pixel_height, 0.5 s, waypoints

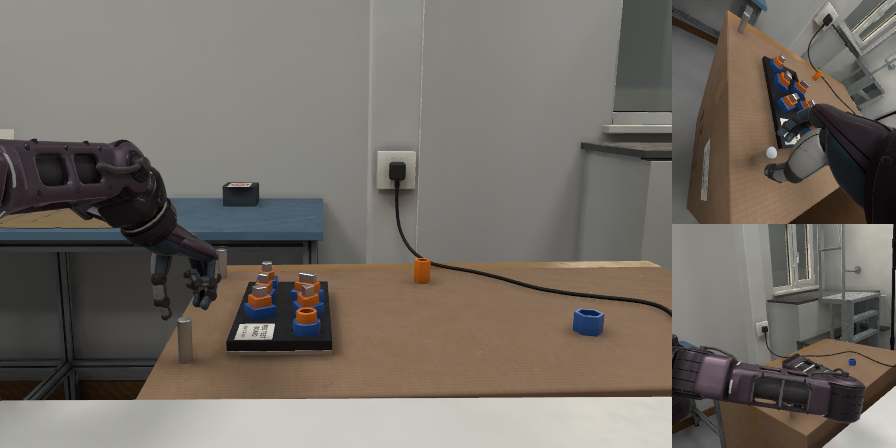R -192 244 729, 1 100 0, 60 0 80, 41, tips 13 13 105, 20 66 106, 5 66 105, -8 33 55, -17 33 50. Base. Camera 321, 0 19 98, 100 -1 0

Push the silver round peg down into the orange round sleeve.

R184316060500500500488t500506500i500493500m500494500l500500500 B500500500
